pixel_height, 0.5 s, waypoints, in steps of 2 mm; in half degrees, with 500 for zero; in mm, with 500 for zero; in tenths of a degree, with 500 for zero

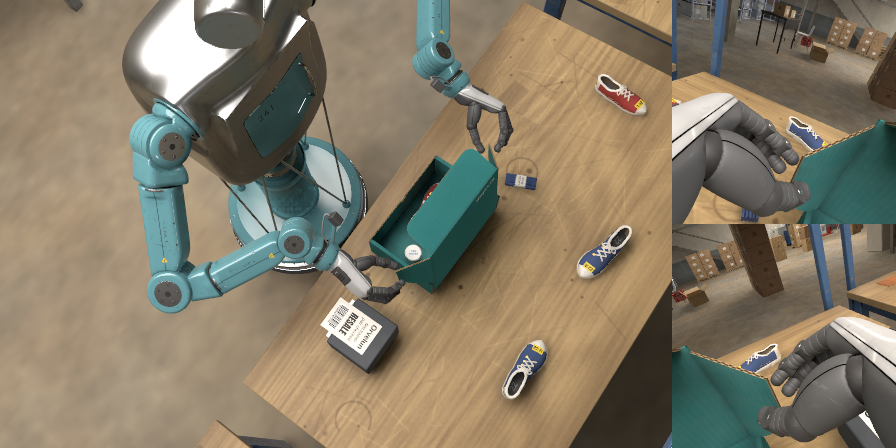R -44 1406 352, 82 53 20, 24 0 -97, 22, tips 15 28 124, 21 66 125, 4 65 125. L 166 1406 632, 5 54 -84, -100 0 -6, 20, tips 15 -29 125, 21 -62 126, 4 -65 125. Base. Camera 2398, -11 94 31, 99 12 0

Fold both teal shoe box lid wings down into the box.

R403273494500500500485t500508500i500492500m500490500 L490154493500500500481t500491500i500511499m500510500 B500500500
